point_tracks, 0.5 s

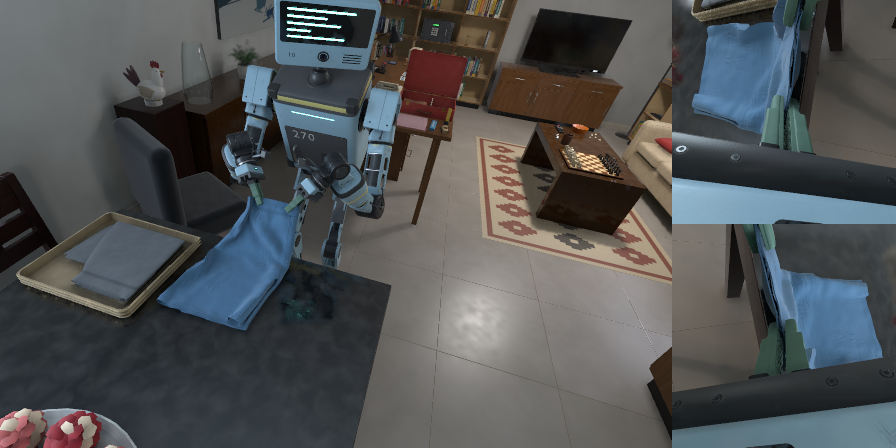R -252 -76 1160, 34 94 -1, -22 7 -97, 6. L -152 -51 1143, -74 64 20, 22 -6 97, 4. Base. Camera 1610, 10 -79 -60
0: (247.3, 166.6, 1.162)
1: (261.1, 200.3, 1.173)
2: (257.7, 200.3, 1.148)
10: (315.4, 183.3, 1.119)
11: (290.0, 207.4, 1.155)
12: (287.5, 207.5, 1.132)
base: (0.000, 0.000, 0.000)

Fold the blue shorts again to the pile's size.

0: (244.4, 149.8, 1.112)
1: (262.2, 183.6, 1.144)
2: (259.3, 185.0, 1.126)
10: (315.2, 166.7, 1.070)
11: (291.5, 190.7, 1.128)
12: (289.0, 192.1, 1.110)
